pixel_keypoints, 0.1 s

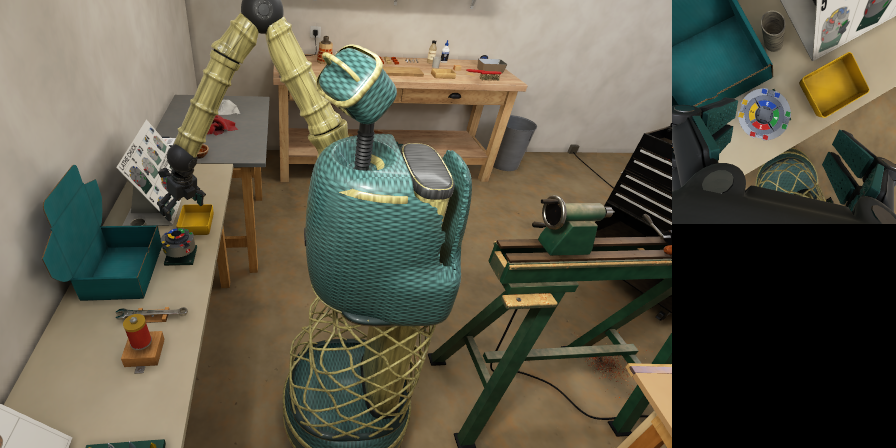R -528 -52 1424, -27 65 71, 63 -44 64, 112. Base. Camera 1054, 6 -79 -61

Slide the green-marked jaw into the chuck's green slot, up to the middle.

done
